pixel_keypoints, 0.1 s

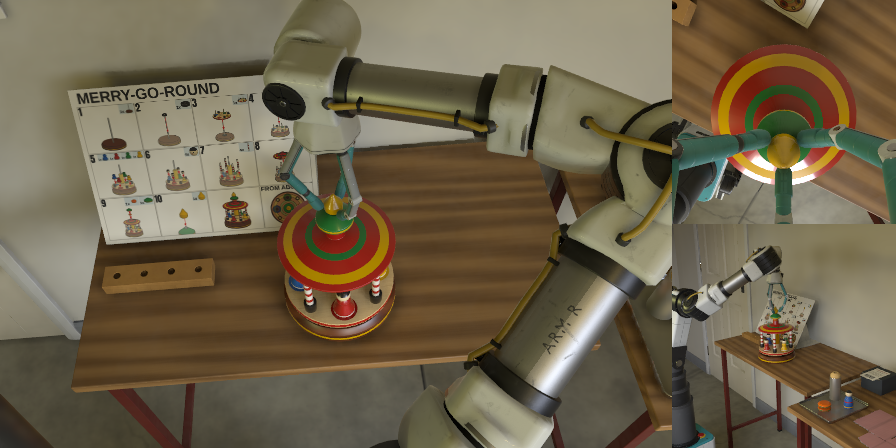R -4 -31 901, 5 58 81, 100 -7 -1, 28, tips 0 -20 199, 17 10 199, -19 10 199. Base. Camera 979, -4 -58 -81

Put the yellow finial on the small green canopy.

R491384500478469500514465500t500497500i503502500m498501500 B500500500
